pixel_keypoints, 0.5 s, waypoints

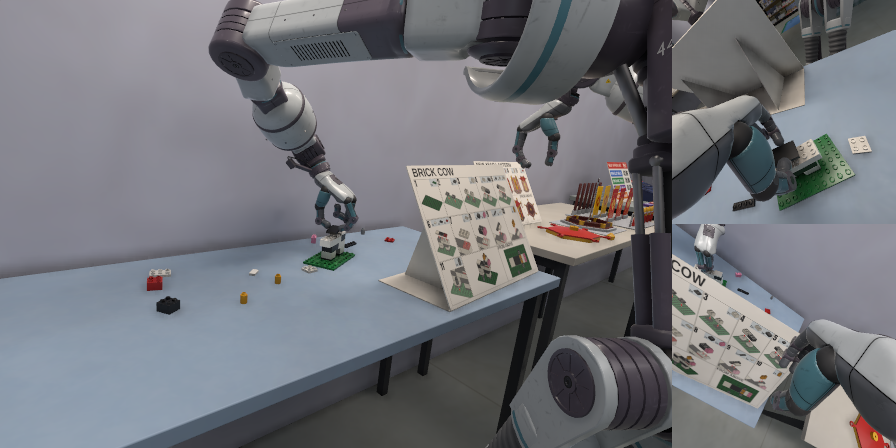R 575 -182 1178, 6 100 8, -65 -2 76, 45, tips 21 26 153, 30 90 155, 5 91 154. L -2 17 1196, -8 97 23, -91 -16 37, 13, tips 25 -34 134, 26 -80 136, 9 -56 80. Base. Camera 394, 9 -97 -24

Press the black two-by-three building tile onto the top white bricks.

R697341500712402497686406503t500500500i500500500m500500500 L501450502495509501500511505t501493497i501506498m500500501 B500500500
